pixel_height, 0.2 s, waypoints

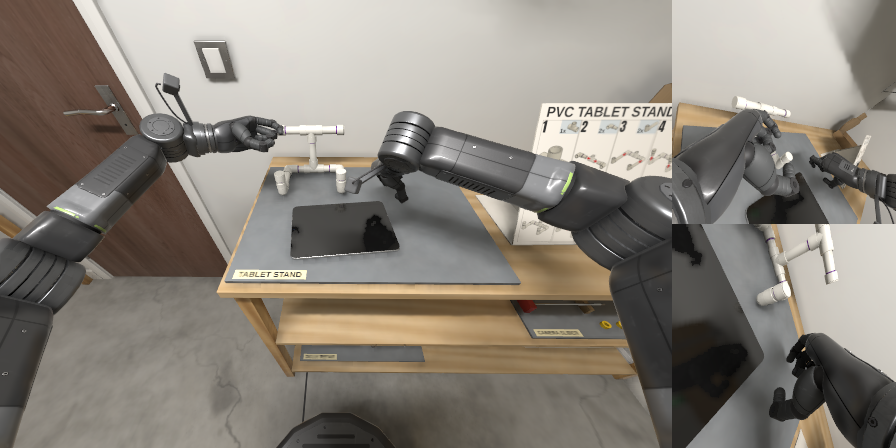R 143 340 454, 44 89 14, -36 3 93, 27, tips 16 17 107, 16 75 108, 6 44 75, -10 40 66, -21 39 60. L -127 224 500, 96 22 -19, -19 -1 -98, 27, tips 16 -18 107, 16 -77 108, 6 -44 74, -10 -40 66, -21 -40 59. Base. Head 0 35. Camera 411, 0 71 71, 100 0 0

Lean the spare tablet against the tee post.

R392193069496482507497t500501500i500496499m500500499r500500499l500500499 L281144176514512510497t500497499i500501499m500500500r500500500l500500499 B500500500 E499501
